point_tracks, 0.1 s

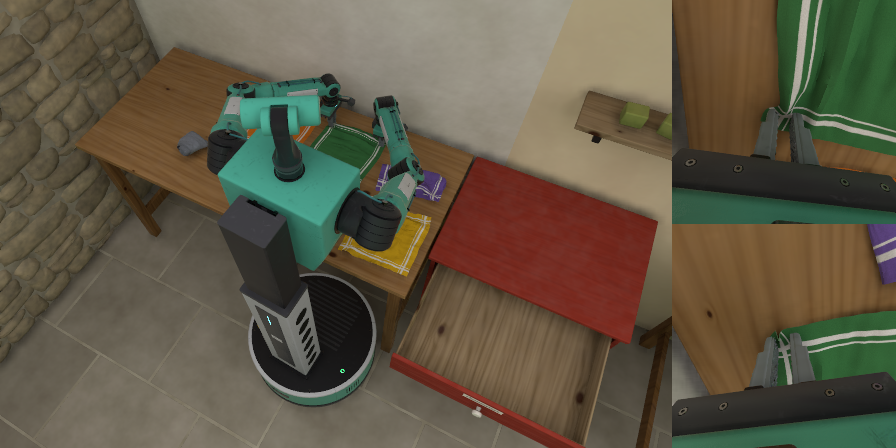R 195 -342 2041, 4 52 86, -46 77 -44, 14. L -16 -438 2109, 5 52 85, -47 77 -44, 14. Base. Camera 2385, -4 -52 -85
0: (383.1, 120.9, 1.939)
1: (383.4, 138.1, 2.049)
2: (380.0, 143.8, 2.034)
10: (329.7, 100.8, 2.006)
11: (329.4, 123.8, 2.101)
12: (333.1, 118.5, 2.116)
base: (0.000, 0.000, 0.000)

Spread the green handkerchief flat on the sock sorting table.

0: (383.0, 122.2, 1.942)
1: (383.1, 140.0, 2.051)
2: (380.1, 144.8, 2.037)
10: (328.9, 101.8, 2.008)
11: (329.0, 124.4, 2.104)
12: (332.2, 119.8, 2.117)
